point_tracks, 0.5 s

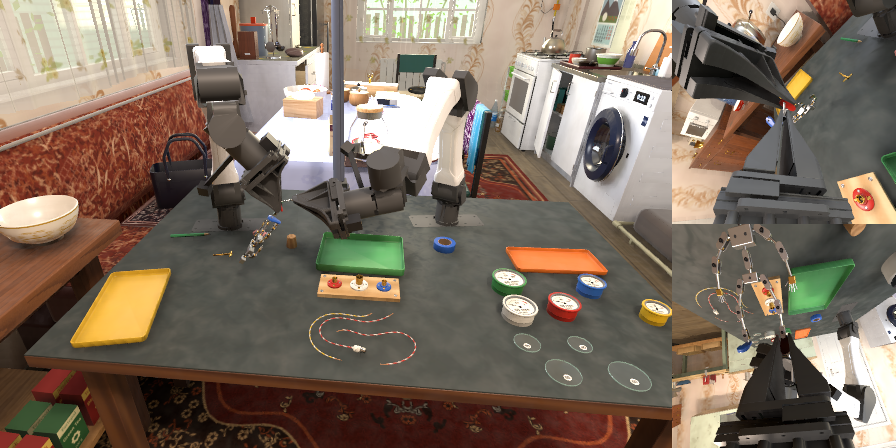R -119 -37 793, 66 64 40, -2 -52 86, 12. L -74 -50 786, -98 20 8, 18 54 83, 4. Camera 527, 1 -88 -47
0: (228.5, 162.0, 0.745)
1: (273.9, 208.3, 0.779)
2: (275.6, 200.6, 0.807)
10: (357.4, 184.5, 0.777)
11: (299.0, 201.1, 0.796)
12: (295.9, 193.8, 0.776)

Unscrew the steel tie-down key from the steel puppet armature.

0: (228.5, 162.1, 0.745)
1: (274.2, 207.1, 0.784)
2: (275.4, 201.8, 0.802)
10: (359.5, 188.0, 0.781)
11: (304.9, 215.9, 0.809)
12: (295.4, 187.5, 0.775)
